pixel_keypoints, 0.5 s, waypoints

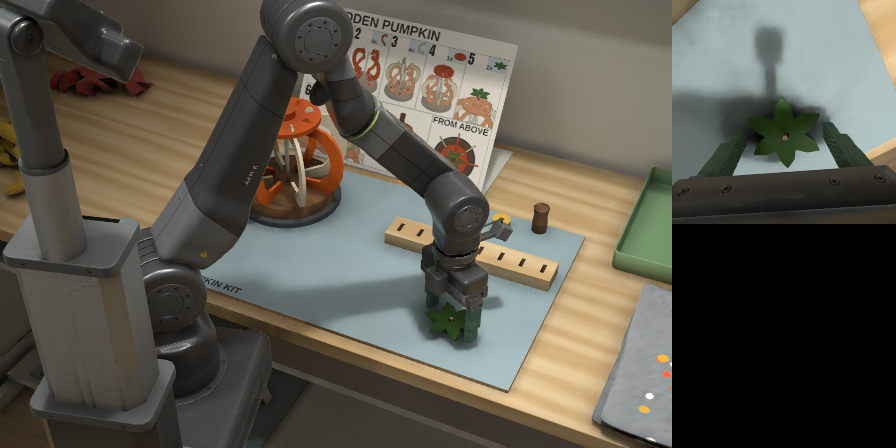R 186 150 1611, 3 79 61, 55 50 -67, 88. Camera 1137, -2 -79 -61

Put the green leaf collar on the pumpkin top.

R617552501599618494629657508
